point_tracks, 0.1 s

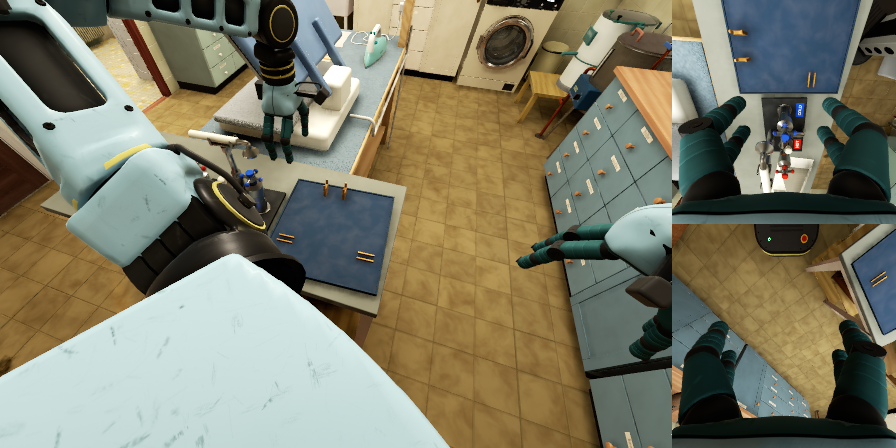R 302 81 313, 0 60 80, -59 -65 48, 112, tips 19 -66 131, 19 66 131, -19 66 131, -19 -66 131. L -102 -181 575, 0 60 80, -27 77 -58, 79, tips 18 48 131, 19 -48 131, -19 -48 131, -19 48 131. Base. Head 54 53. Camera 633, 0 -59 -80
0: (698.2, 234.8, 0.217)
1: (650.8, 338.0, 0.282)
2: (534.1, 252.2, 0.345)
3: (0.019, -0.066, 0.131)
4: (0.019, 0.066, 0.131)
5: (-0.019, 0.066, 0.131)
6: (-0.019, -0.066, 0.131)
10: (279.5, 85.2, 0.479)
11: (280.0, 154.9, 0.546)
12: (296.7, 128.1, 0.604)
13: (0.018, 0.048, 0.131)
14: (0.019, -0.048, 0.131)
15: (-0.019, -0.048, 0.131)
16: (-0.019, 0.048, 0.131)
base: (0.000, 0.000, 0.000)
head: (0.942, 0.933)

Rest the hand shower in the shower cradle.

done
